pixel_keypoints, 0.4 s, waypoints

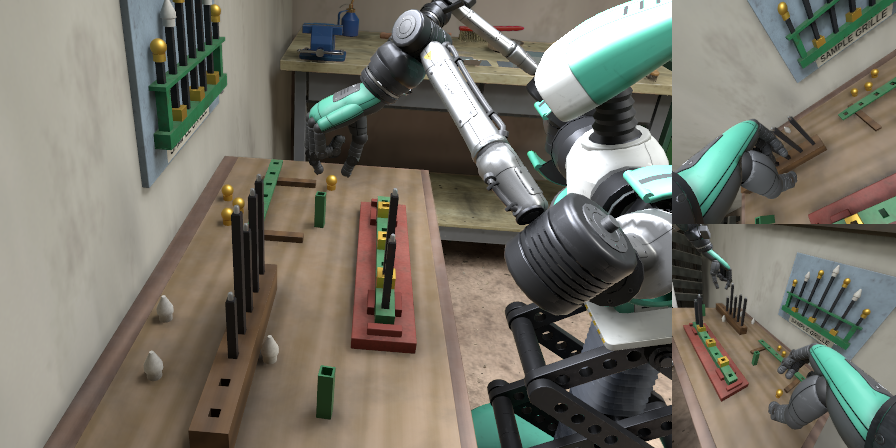R 158 -333 1323, -9 99 7, -86 -5 -51, 43, tips 15 18 124, 24 75 126, 6 76 125, -10 41 66, -21 39 60. L -5 -84 859, -5 85 53, 100 7 -2, 13, tips 15 -27 125, 15 -67 125, 6 -43 74, -10 -41 65, -22 -39 59. Base. Camera 615, 5 -88 -48

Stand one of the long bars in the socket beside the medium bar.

R574198500580282501556275499t500500500i500500500m500501500r500500500l500500500 L417307486429427486410425487t500500500i500500500m500500500r500501501l500500500 B500500500
